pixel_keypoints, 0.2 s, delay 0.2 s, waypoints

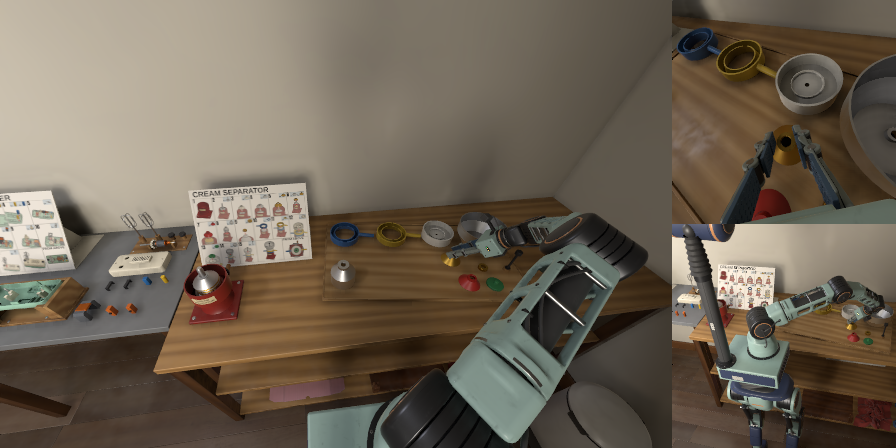R 456 106 930, -42 32 85, 72 -46 52, 32. Base. Camera 760, 0 -74 -67

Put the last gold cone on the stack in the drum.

R646528500615544503619535497 B499500500
